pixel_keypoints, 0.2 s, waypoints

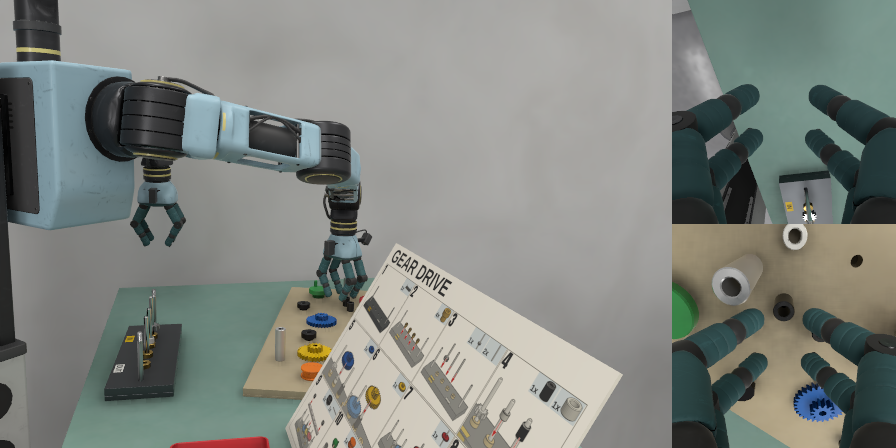R 11 153 1277, -4 98 17, 72 15 -67, 25, tips 19 -21 131, 19 21 131, -19 21 131, -19 -21 131. L -403 32 1291, -5 97 25, 100 3 6, 33, tips 19 24 131, 19 -25 131, -19 -24 131, -19 25 131. Base. Camera 424, 3 -98 -17

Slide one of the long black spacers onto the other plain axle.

R505531501498606499509611504t500505500i500495500m500496500r500505500 L343446554357519556332518555t500500500i500500500m500500500r500500500 B500500500
